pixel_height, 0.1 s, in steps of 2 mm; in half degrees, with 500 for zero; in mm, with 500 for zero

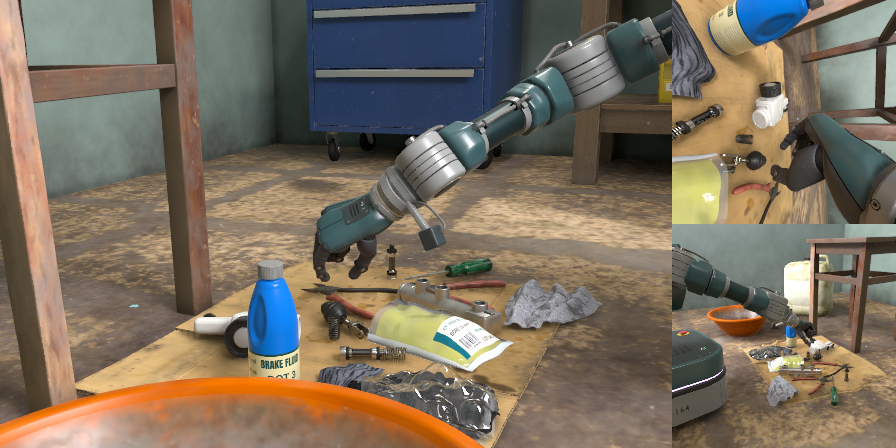R -1 322 1014, -11 82 56, -98 0 -20, 15, tips 15 26 124, 15 68 126, 6 43 74, -10 40 66, -21 39 60. Camera 424, 0 24 97, 100 2 0

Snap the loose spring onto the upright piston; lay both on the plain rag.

R334289041501502501499t500500500i500500500m500500500r500500500l500500500
